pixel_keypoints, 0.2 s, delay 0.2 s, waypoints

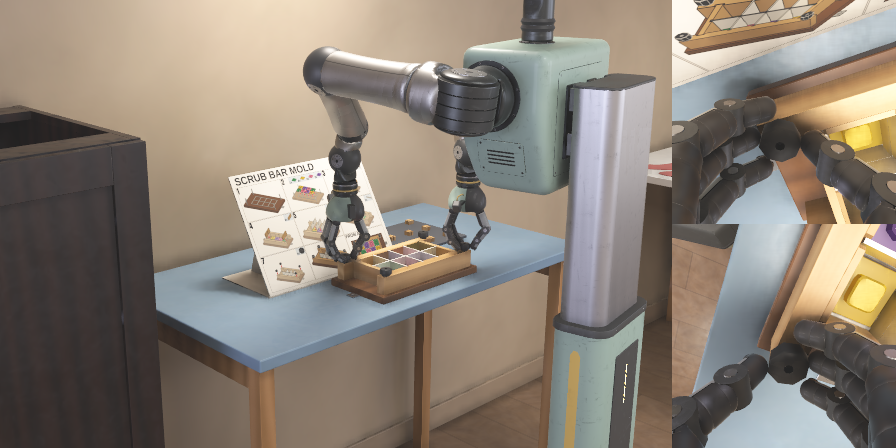R 322 46 2370, 0 95 30, -94 -10 34, 26, tips 0 -20 145, 23 16 146, 0 24 147, -23 18 146. L 24 71 2294, 1 96 27, 95 -10 30, 26, tips 0 20 145, 23 -14 145, 0 -24 147, -23 -14 145. Base. Camera 1638, -1 -96 -28

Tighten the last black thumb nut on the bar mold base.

R630457500636523510619529491t500494500i500508500m500502499r500507500 L507471500511537509505547493t500506500i500489502m500497499r500489501 B500500500
